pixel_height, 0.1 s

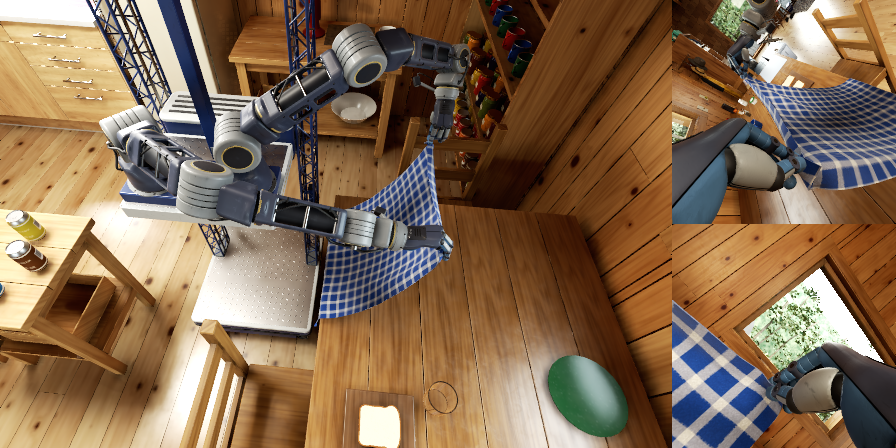R 265 675 426, 67 74 -6, 74 -67 -6, 0, tips 15 38 104, 19 44 106, 3 39 105, -11 38 102. L 304 677 811, 0 100 0, 10 0 100, 0, tips 21 -38 103, 18 -46 107, 5 -27 98, -10 -39 103. Camera 1116, 2 81 59, 100 -2 0

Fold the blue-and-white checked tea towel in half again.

R443248442500500500500t505538472i495473484m501489493r500500500 L432138439500500500500t498466475i495532481m500500500r500499500
